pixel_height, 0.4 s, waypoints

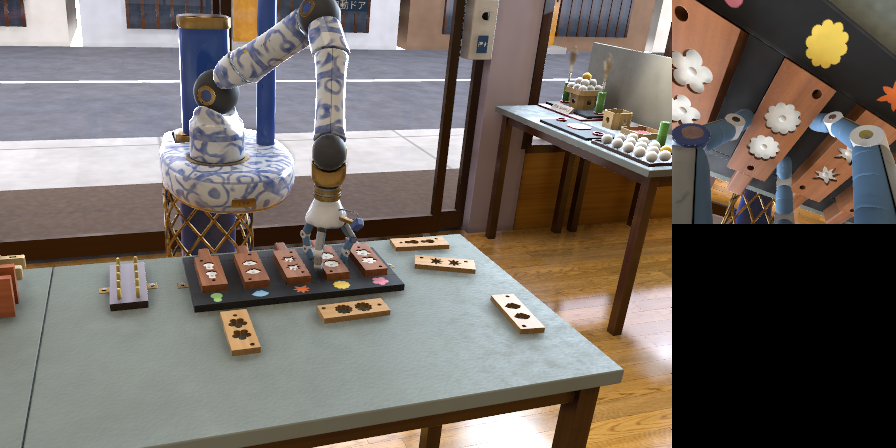R 4 631 1346, 0 100 2, -95 0 -31, 63, tips 0 -44 147, 31 19 146, -32 19 146. Base. Camera 664, 2 37 93, 100 -5 0

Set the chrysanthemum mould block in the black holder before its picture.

R323256039500500500507t500497500i503502500m497502500 B500500500
